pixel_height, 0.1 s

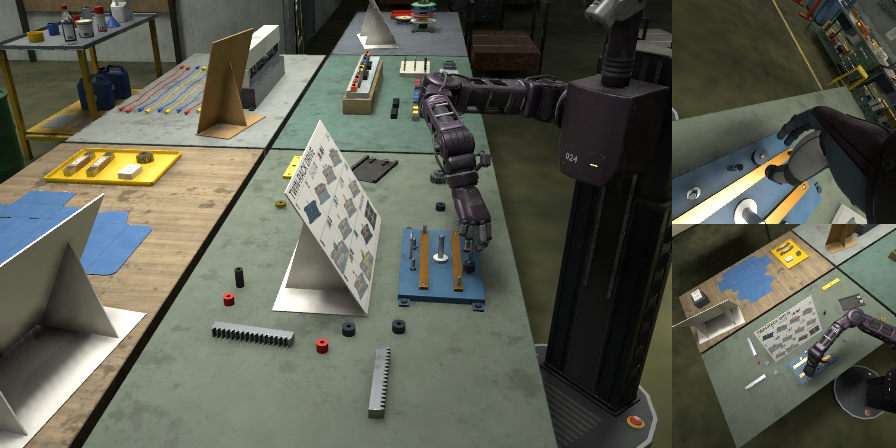R 273 641 1147, -6 99 15, 38 17 -91, 36, tips 13 15 104, 20 64 105, 5 63 105, -8 33 56, -18 33 50. Base. Camera 739, -1 46 89, 100 2 0

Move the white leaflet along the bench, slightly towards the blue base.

R471234110504500501499t500500500m500500500r500500500l500500500 B500500500
